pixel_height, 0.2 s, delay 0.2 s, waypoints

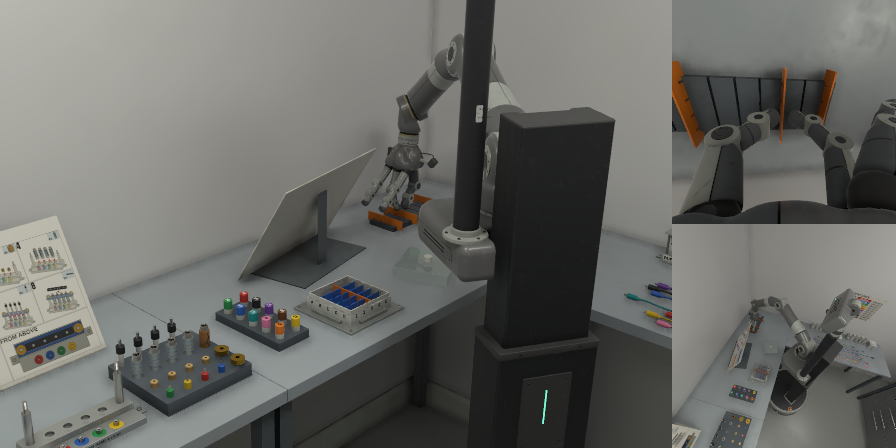R 196 920 2473, -8 99 -9, -67 -12 -73, 11, tips 0 -18 176, 30 123 159, 0 16 178, -30 125 157. Camera 976, 0 37 93, 100 -1 0

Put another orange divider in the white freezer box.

R400207040500500500499t500500500i500502498m500500500r500499500
